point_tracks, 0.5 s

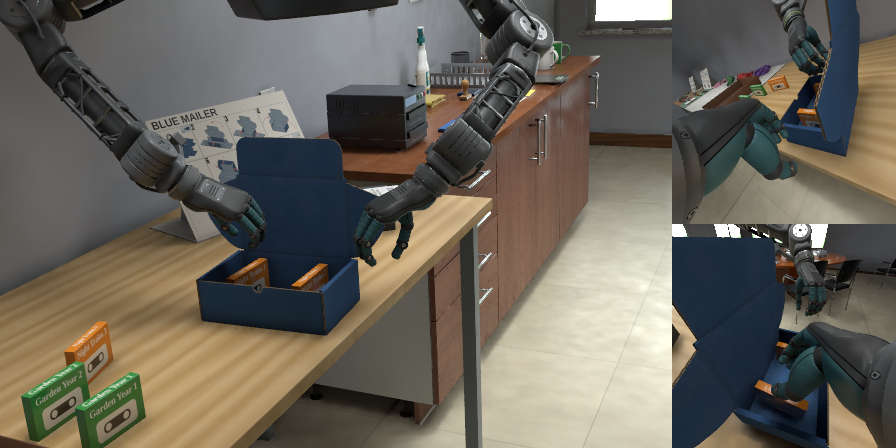R -164 14 1597, 25 66 71, 92 7 -38, 32, tips 15 23 124, 21 71 125, 4 71 125, -13 71 122. L 77 48 1507, -13 90 41, 92 -4 38, 40, tips 15 -19 124, 21 -74 125, 4 -74 125, -13 -75 122. Base. Camera 644, -7 -95 -31
0: (221.2, 184.7, 1.511)
1: (231.0, 229.6, 1.607)
2: (256.8, 231.6, 1.587)
3: (0.015, 0.023, 0.124)
4: (0.021, 0.071, 0.125)
5: (0.004, 0.071, 0.125)
6: (-0.013, 0.071, 0.122)
10: (391.5, 186.2, 1.458)
11: (396.3, 250.5, 1.519)
12: (364.1, 252.2, 1.496)
13: (0.015, -0.019, 0.124)
14: (0.021, -0.074, 0.125)
15: (0.004, -0.074, 0.125)
16: (-0.013, -0.075, 0.122)
base: (0.000, 0.000, 0.000)

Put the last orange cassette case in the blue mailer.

0: (193.3, 180.0, 1.399)
1: (202.0, 231.7, 1.491)
2: (230.3, 233.4, 1.473)
5: (0.004, 0.070, 0.125)
6: (-0.012, 0.071, 0.122)
10: (391.4, 186.1, 1.458)
11: (396.4, 250.4, 1.518)
12: (363.9, 252.1, 1.495)
14: (0.021, -0.075, 0.125)
15: (0.005, -0.074, 0.125)
